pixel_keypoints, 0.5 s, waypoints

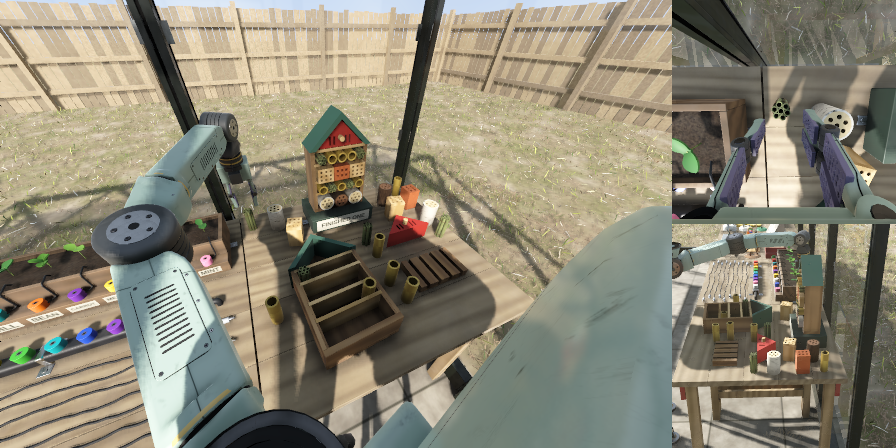R -303 -80 748, -4 67 74, 93 -24 27, 47. Base. Camera 562, 0 -76 -65

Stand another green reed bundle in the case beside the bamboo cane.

R397419518397467516418461517 B500500500
